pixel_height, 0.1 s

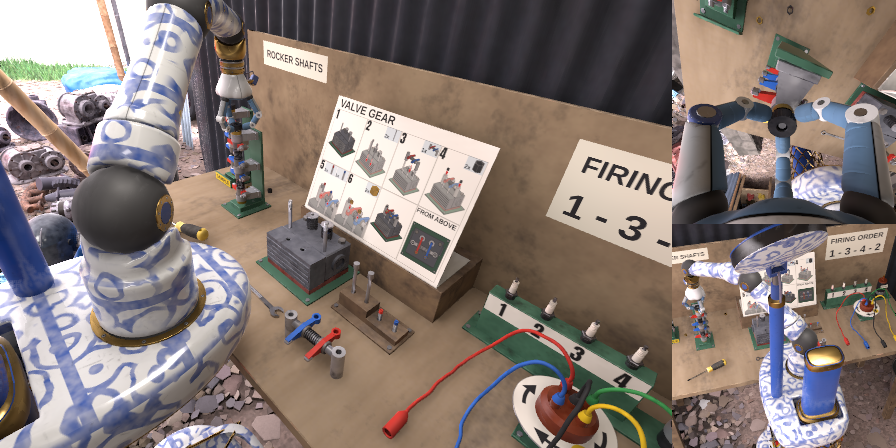R -247 357 1001, 0 100 1, 58 1 -81, 30, tips 0 -23 132, 19 11 132, -21 10 133. Base. Camera 609, 4 54 84, 100 -7 0

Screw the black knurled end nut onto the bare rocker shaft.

R236128252500441500504t500497500i502501500m499501499 B500500500
